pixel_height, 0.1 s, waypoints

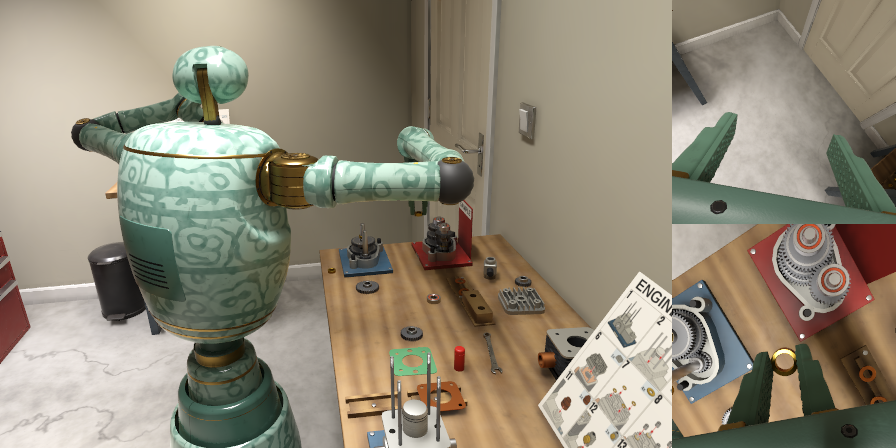R 197 510 1359, 7 96 27, 97 -1 -23, 21. L -391 385 1759, 43 72 55, 78 1 -62, 79. Base. Camera 691, -2 37 93, 100 6 0

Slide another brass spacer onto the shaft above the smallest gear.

R396208181501487501480 L227143306500501499500 B500500501
